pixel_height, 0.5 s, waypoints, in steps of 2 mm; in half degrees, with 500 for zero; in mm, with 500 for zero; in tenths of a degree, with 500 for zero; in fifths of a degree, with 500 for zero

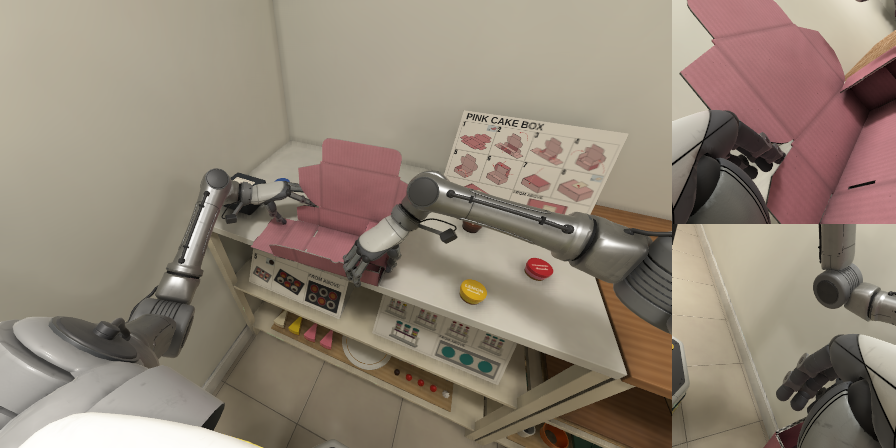R 88 512 370, -2 100 -1, -94 -2 -34, 69, tips 12 8 134, 25 93 136, 7 94 135, -11 94 131. L -118 525 609, 53 83 16, -81 55 -21, 102, tips 9 6 133, 25 -111 135, 7 -113 135, -11 -113 131. Base. Head 25 43. Camera 1433, 0 69 73, 100 0 0

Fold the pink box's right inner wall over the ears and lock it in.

R367271461500500500488t500501500i500500500m500499500r500499500 L298213450501501496501t500500501i501498499m500500501 E499500
